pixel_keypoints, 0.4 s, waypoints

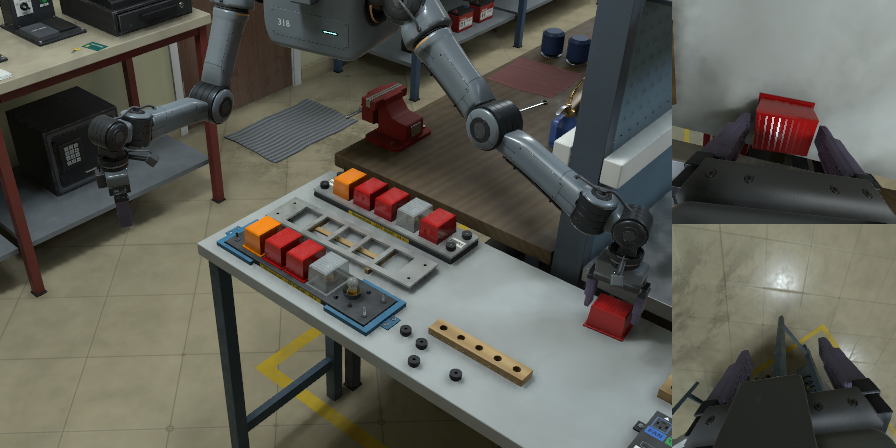R -510 -33 1926, 1 83 56, -33 -53 78, 94. L 582 176 1694, 1 82 57, -80 -33 49, 91. Base. Camera 1154, -1 -83 -56

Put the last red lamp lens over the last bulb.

R280414500 L784555500752610497794635503 B500500500
